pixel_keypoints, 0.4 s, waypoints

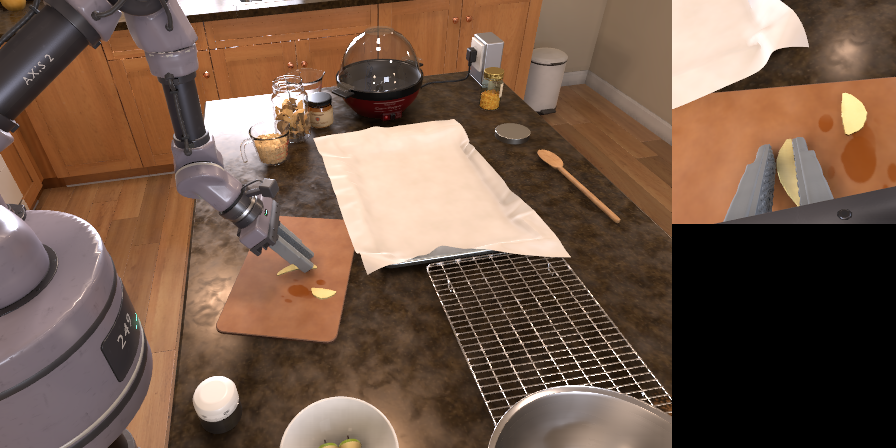R -59 69 969, 65 59 48, 1 62 -78, 20. Camera 676, -5 -78 -62

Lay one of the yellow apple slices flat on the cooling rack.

R422480482468527481467545486
